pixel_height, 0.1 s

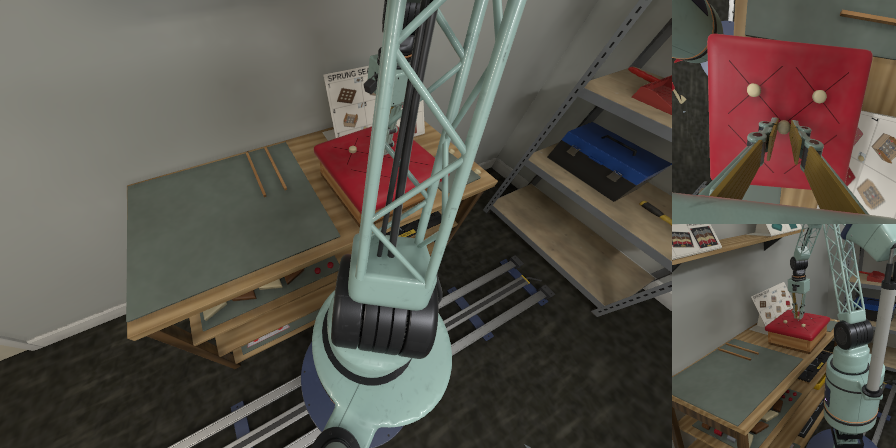R 144 503 673, 0 100 0, -44 0 90, 24. Base. Head -58 54. Camera 687, 0 81 59, 100 0 0

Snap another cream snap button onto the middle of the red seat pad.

R380145182500500500489 B500500500
